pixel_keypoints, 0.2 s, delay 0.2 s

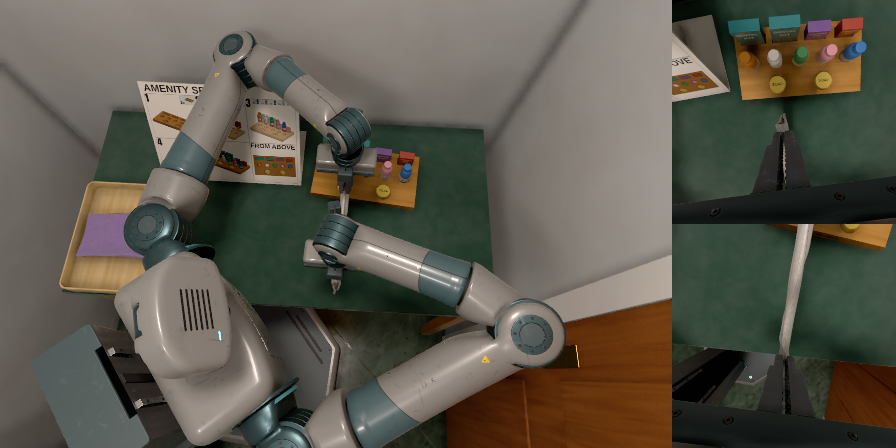R 1 114 981, 0 35 94, 100 9 -3, 5. L 22 -92 1055, -1 34 94, 100 9 -2, 5. Base. Camera 1161, 0 -34 -94

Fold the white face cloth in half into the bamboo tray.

R500551500495570500502572500 L509411500511445500504444500 B496493538
